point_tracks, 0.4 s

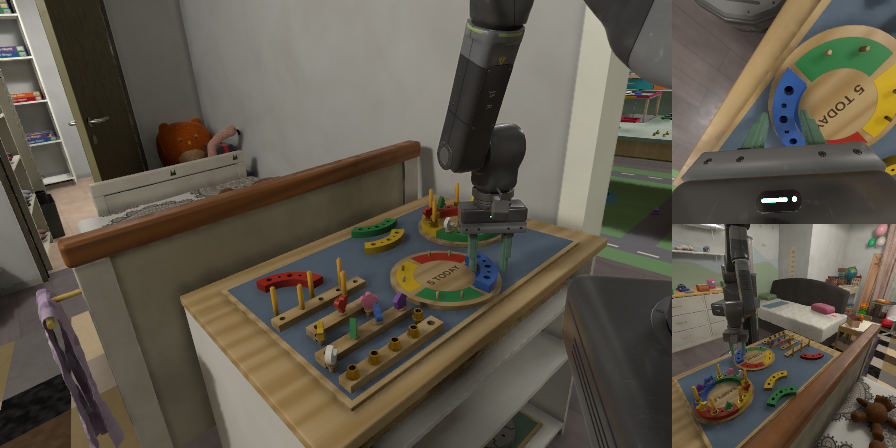R 289 75 778, 9 92 39, -99 3 14, 45. Base. Camera 439, -9 -92 -39
0: (491.0, 203.5, 0.731)
1: (504.8, 262.3, 0.773)
2: (469.4, 262.9, 0.783)
base: (0.000, 0.000, 0.000)

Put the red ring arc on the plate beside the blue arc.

0: (473.2, 182.1, 0.720)
1: (487.5, 241.8, 0.766)
2: (453.1, 245.0, 0.766)
